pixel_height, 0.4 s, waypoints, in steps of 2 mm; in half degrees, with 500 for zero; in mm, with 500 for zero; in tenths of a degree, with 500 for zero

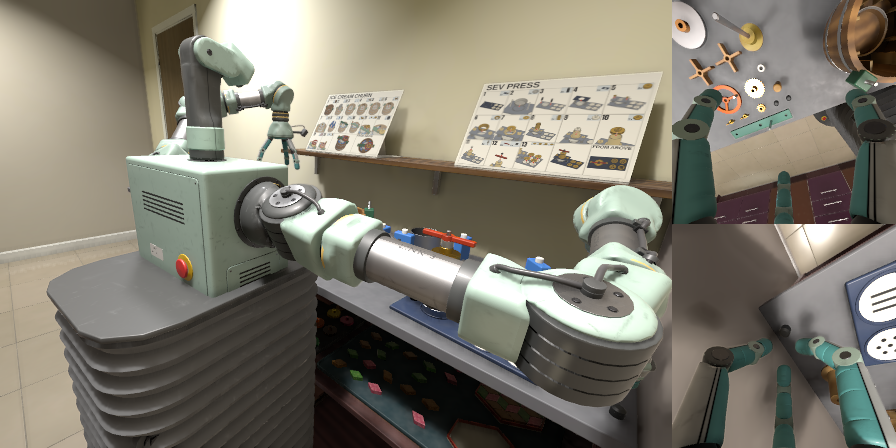R 452 332 393, 18 97 -16, 24 12 96, 31, tips 0 -24 147, 21 12 146, -20 12 147. L -200 118 1158, 0 100 0, 80 0 -60, 142, tips 0 82 147, 71 -41 147, -71 -41 147. Base. Camera 1213, 1 28 96, 100 -4 0

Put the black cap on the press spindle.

R618404409504499504501t500500500i500500500m500500500 L280163547 B500500500
